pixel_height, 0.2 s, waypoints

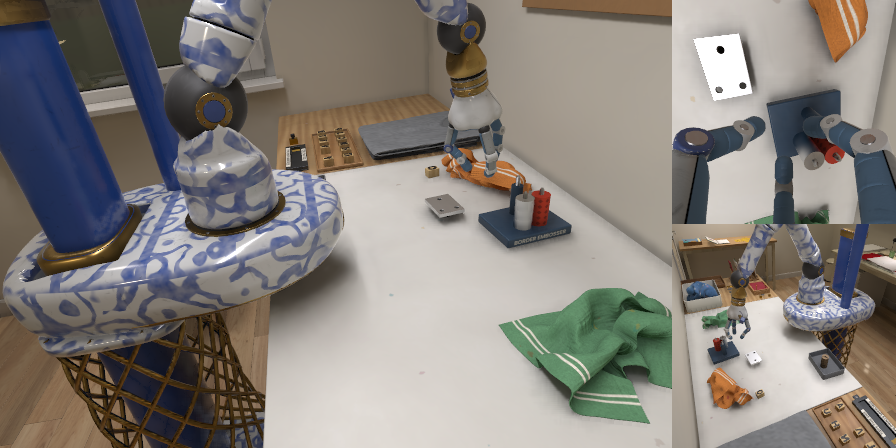R 240 331 754, 21 97 10, 89 -14 -44, 40, tips 0 -28 147, 24 14 147, -24 14 147. Base. Camera 463, -6 49 87, 99 13 0

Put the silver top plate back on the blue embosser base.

R452169114503488487501t500501500i500500500m500500500 B500500500
